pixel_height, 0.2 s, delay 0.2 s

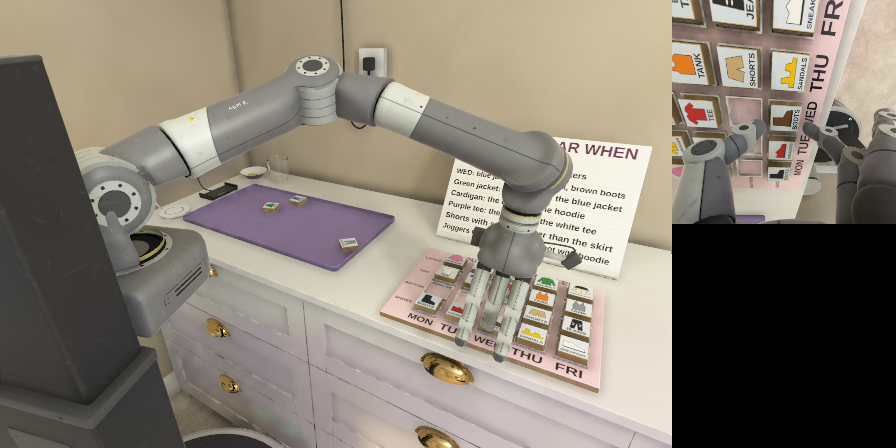R 271 481 582, -8 100 1, -50 -4 -86, 50, tips 0 -37 175, 30 118 163, 0 36 178, -30 117 164. Base. Camera 533, -2 45 89, 100 4 0

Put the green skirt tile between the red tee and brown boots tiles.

R456280075499458499501t500499501i500507494m500500500r500506495 B500500500
